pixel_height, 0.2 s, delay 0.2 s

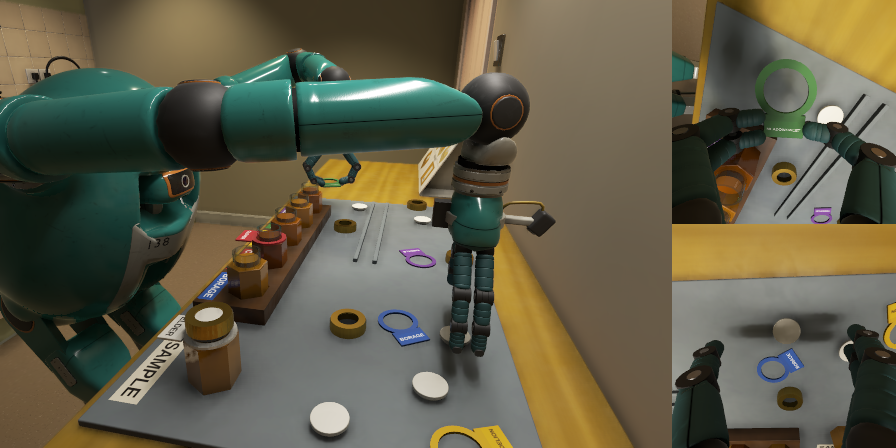R 161 269 434, 0 100 1, -16 0 -99, 126, tips 0 -75 146, 12 74 147, -12 74 146. L -5 263 948, -1 100 0, 98 1 17, 35, tips 0 27 130, 12 -25 131, -12 -25 131. Base. Camera 330, 1 36 93, 100 -2 0

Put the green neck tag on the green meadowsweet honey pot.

R459303061t500500499i500499500m500499500 L316173111501582501485t500493497i500506498m500505498
